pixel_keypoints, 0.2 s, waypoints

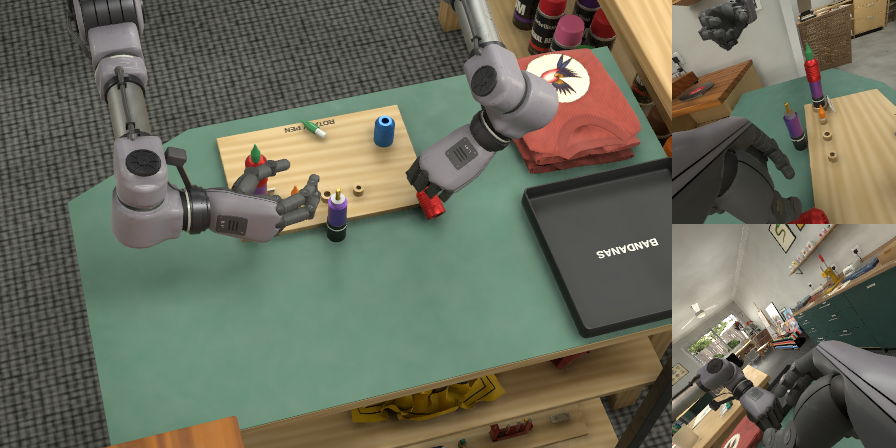R -54 -65 1535, 60 -50 62, 78 53 -33, 34, tips 15 22 124, 23 71 126, 5 72 125, -11 40 66, -27 37 60. L 142 -72 1746, -19 34 92, 81 -48 34, 9, tips 15 -30 124, 22 -64 126, 5 -43 74, -11 -40 66, -27 -37 59. Base. Camera 2321, 3 -55 -83

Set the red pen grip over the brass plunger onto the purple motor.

R403492500446413500474442501t500500500i500500500m500499500r500500500l500500500 L616376505607423503591434504t500500500i499500500m500500500r500500500l500500499 B500500500
